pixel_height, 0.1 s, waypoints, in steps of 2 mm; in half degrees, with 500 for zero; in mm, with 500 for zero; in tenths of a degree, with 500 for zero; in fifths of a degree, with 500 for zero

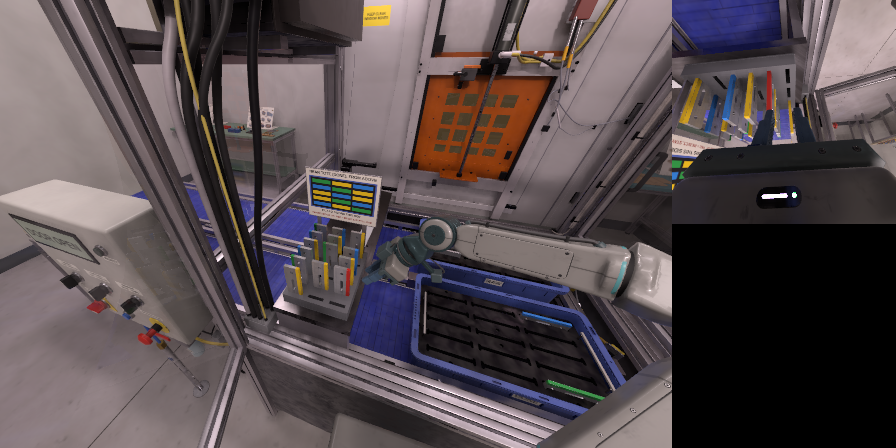R 89 460 410, -57 80 20, -33 0 -94, 27. Base. Head 16 35. Camera 1615, 0 58 81, 100 0 0

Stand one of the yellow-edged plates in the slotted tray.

R320263582506500516500 B500500499 E496500
